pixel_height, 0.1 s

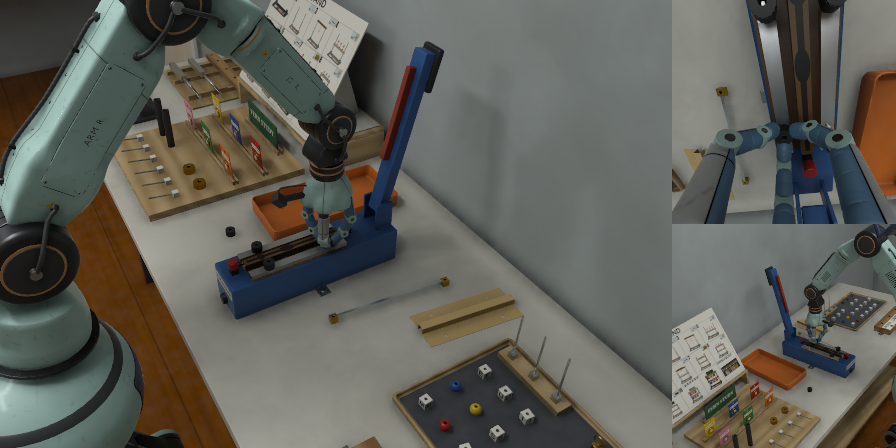R -15 762 917, 0 100 0, 14 0 99, 13, tips 0 -14 146, 13 8 145, -13 7 146. Base. Camera 863, 0 62 78, 100 0 0

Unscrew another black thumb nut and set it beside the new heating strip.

R326238102500440500487t500519490i479487486m523487485
